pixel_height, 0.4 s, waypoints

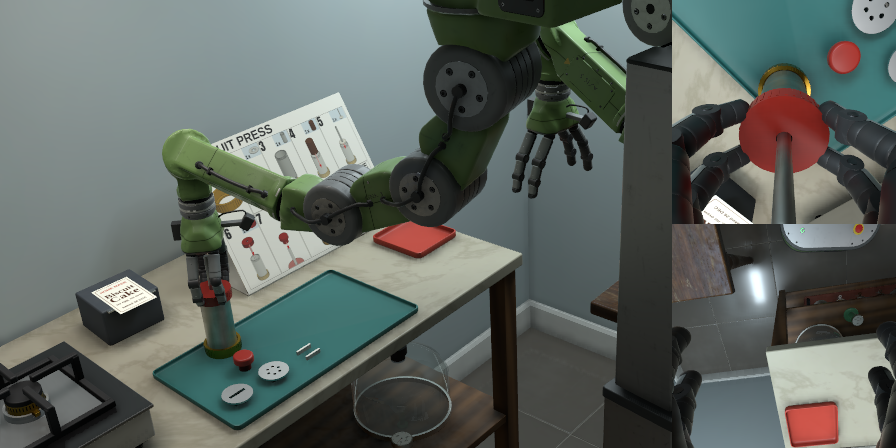R 316 727 1559, 0 100 0, -79 0 -62, 126, tips 18 -74 147, 18 74 147, -18 74 147, -18 -74 147. L -300 818 1418, -1 100 0, 1 0 -100, 46, tips 19 31 146, 18 -31 145, -18 -31 146, -18 32 146. Base. Camera 947, -5 45 89, 99 10 0

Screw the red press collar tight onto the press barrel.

R552173220 L213291123499600499485t499473491i502540483m502540483r502460483 B500500500
